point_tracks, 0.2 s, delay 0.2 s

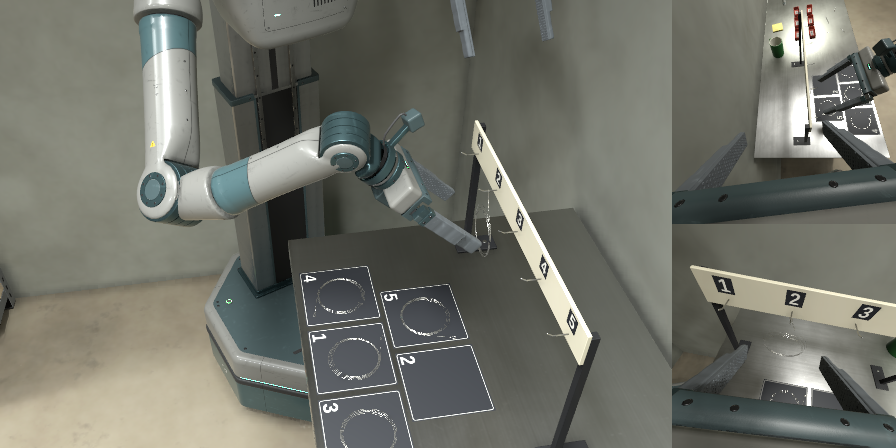R 199 -11 1168, 72 41 56, 20 65 -73, 122. L 284 -301 1174, 22 96 16, -96 24 -14, 128. Camera 976, -2 -75 -67
0: (408.0, 183.8, 1.101)
1: (443.2, 189.6, 1.220)
2: (471.2, 245.3, 1.116)
10: (493.8, -33.8, 1.155)
11: (465.1, 49.8, 1.164)
12: (548.3, 31.3, 1.185)

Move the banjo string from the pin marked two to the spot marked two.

0: (417.6, 184.9, 1.111)
1: (452.2, 193.6, 1.228)
2: (476.4, 248.7, 1.126)
10: (493.5, -33.8, 1.155)
11: (464.9, 49.8, 1.164)
12: (548.1, 31.3, 1.185)
